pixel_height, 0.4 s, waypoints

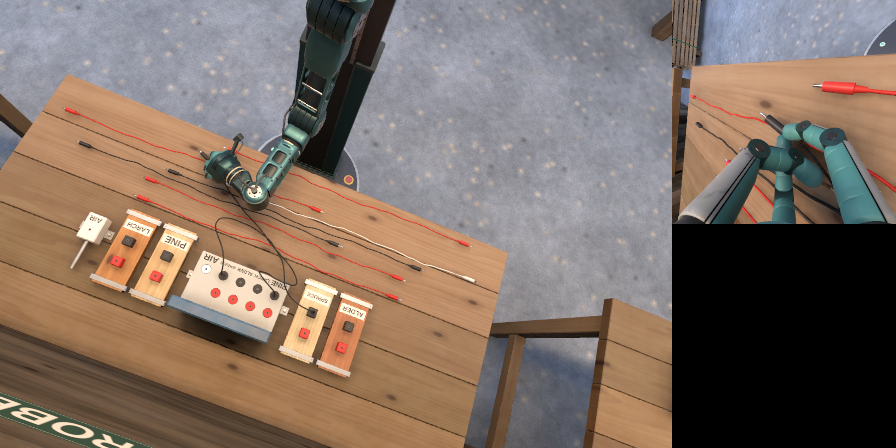R -197 1166 517, -49 72 49, 51 69 -51, 15, tips 0 30 107, 6 4 149, -9 5 151. Base. Camera 1194, 15 95 27, 99 -16 0

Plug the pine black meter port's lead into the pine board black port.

R208156049500500500499t500500500i487492490m516491489
